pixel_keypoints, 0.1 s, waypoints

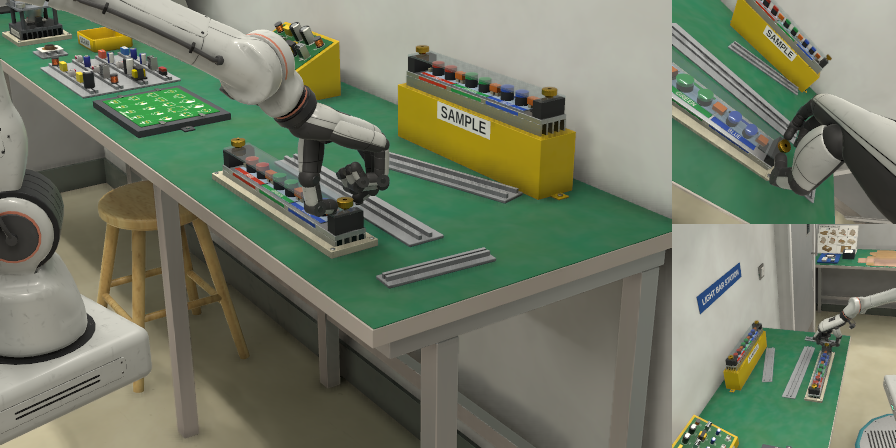R 17 -20 1636, 11 92 38, 81 -30 50, 15, tips 25 41 155, 25 93 156, 9 61 105, -14 57 94, -30 55 85. Base. Camera 688, -3 -92 -39

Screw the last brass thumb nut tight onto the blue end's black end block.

R502367499502485498518471503t500500500i500500500m500500500r500500499l500500500 B500500500
